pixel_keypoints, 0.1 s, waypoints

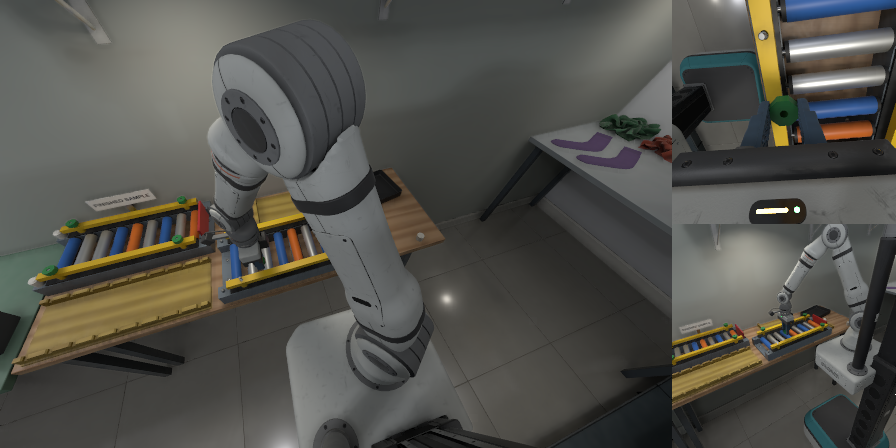R -227 109 678, 1 61 79, -29 -76 58, 29. Base. Camera 740, 0 -61 -79

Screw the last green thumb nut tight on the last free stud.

R385541477402582485400565474 B500500500
